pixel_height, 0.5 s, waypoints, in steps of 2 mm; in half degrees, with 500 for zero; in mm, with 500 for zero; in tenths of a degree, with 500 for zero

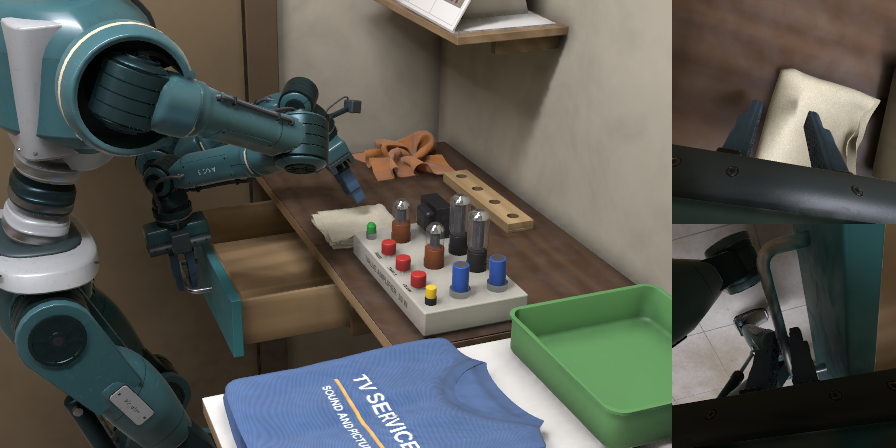R -277 849 1644, 10 99 2, 94 -10 32, 14. L 26 713 1737, 46 88 11, 34 -6 -94, 45. Base. Camera 1567, 0 41 91, 100 1 0

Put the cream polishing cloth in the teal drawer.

R183276364501502502508 L352190427 B500500500
